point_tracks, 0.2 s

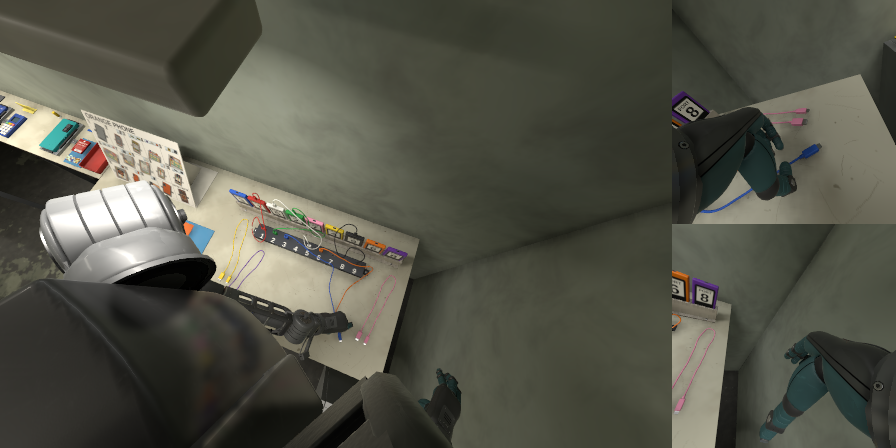R 231 426 611, -1 32 95, 80 -56 20, 96, tips 15 -12 123, 21 106 124, 4 106 125, -13 107 122. L 5 375 873, 4 39 92, -99 16 -2, 11, tips 17 -29 106, 18 -66 108, 6 -43 74, -10 -40 66. Base. Camera 971, 0 -31 -95
0: (445.6, 407.9, 0.498)
1: (408.0, 404.6, 0.600)
2: (440.8, 373.1, 0.623)
3: (0.015, -0.012, 0.123)
4: (0.021, 0.106, 0.124)
5: (0.004, 0.106, 0.125)
6: (-0.013, 0.107, 0.122)
10: (335.0, 325.0, 0.763)
11: (332.2, 325.6, 0.873)
12: (340.6, 324.2, 0.873)
13: (0.017, -0.029, 0.106)
14: (0.018, -0.066, 0.108)
15: (0.006, -0.043, 0.074)
16: (-0.010, -0.040, 0.066)
base: (0.000, 0.000, 0.000)

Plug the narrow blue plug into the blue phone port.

0: (445.7, 407.9, 0.498)
1: (408.0, 404.7, 0.600)
2: (440.8, 373.1, 0.623)
10: (336.2, 330.5, 0.766)
11: (333.3, 330.5, 0.876)
12: (341.7, 328.9, 0.876)
